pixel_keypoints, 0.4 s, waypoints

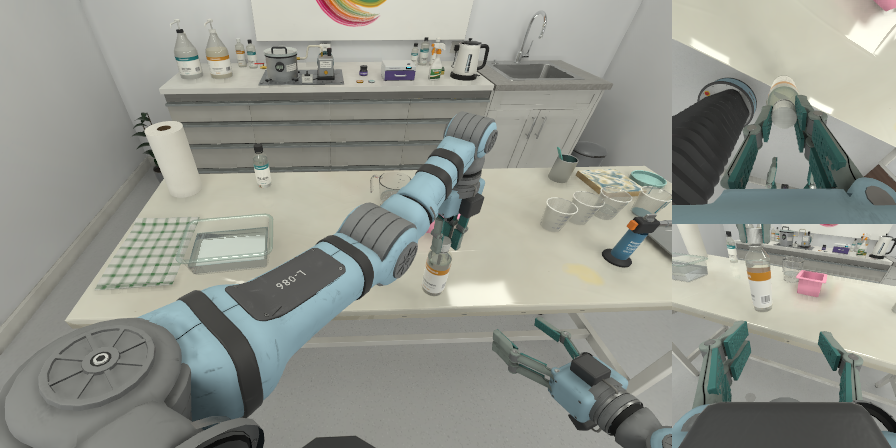R 341 202 581, -31 -37 88, 94 -28 22, 85. L 220 35 643, 6 74 67, 87 -37 34, 27. Camera 647, 0 -76 -65

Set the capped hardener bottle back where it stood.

R755750486663683486710652488 L565431576563496562556504572
